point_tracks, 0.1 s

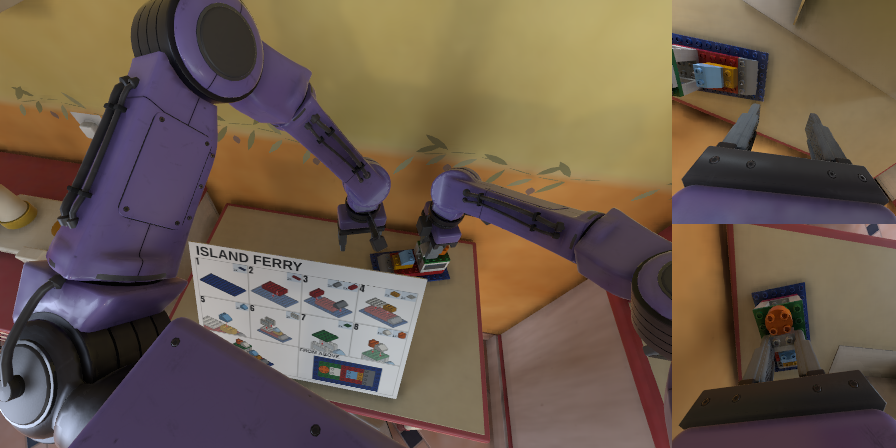R 223 55 744, 1 57 82, 12 82 -56, 31. L 53 43 732, 0 57 82, -99 10 -7, 65. Base. Camera 739, 0 -57 -82
0: (442.3, 216.7, 0.645)
1: (425.3, 237.0, 0.758)
2: (431.5, 255.2, 0.730)
10: (360.9, 210.3, 0.633)
11: (339.5, 243.0, 0.729)
12: (375.0, 239.2, 0.735)
base: (0.000, 0.000, 0.000)

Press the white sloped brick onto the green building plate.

0: (441.9, 217.6, 0.649)
1: (425.6, 239.8, 0.759)
2: (430.3, 253.9, 0.736)
10: (361.2, 210.0, 0.635)
11: (339.7, 242.6, 0.730)
12: (375.2, 238.9, 0.737)
